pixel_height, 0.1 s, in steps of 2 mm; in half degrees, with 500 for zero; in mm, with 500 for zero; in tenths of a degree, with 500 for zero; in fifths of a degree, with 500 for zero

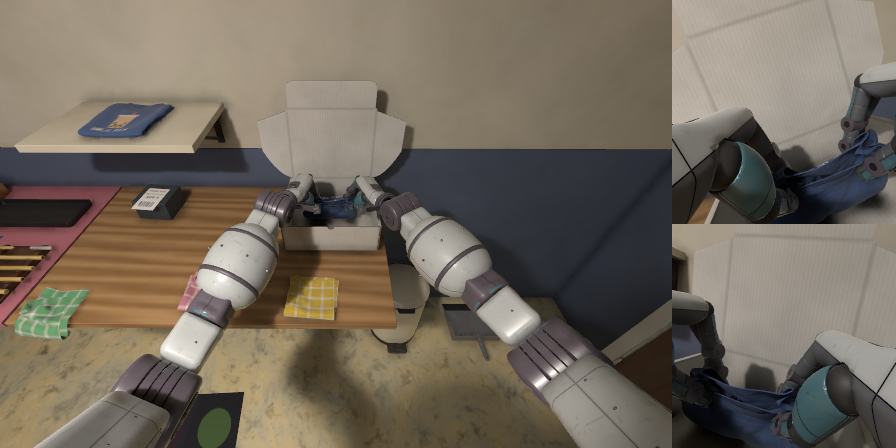R 41 629 778, -48 79 37, -3 -44 90, 3, tips 21 40 154, 31 64 155, 6 64 156. L -69 622 773, 28 86 43, 0 44 -90, 3, tips 21 -40 154, 30 -64 155, 6 -64 154. Base. Head 0 43. Camera 1504, 0 68 73, 100 0 0

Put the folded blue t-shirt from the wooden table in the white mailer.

R347206432492500500497t502520494i498491496m500492496 L314205436492501500497t501481494i499513495m500504499 B500500500 E499500
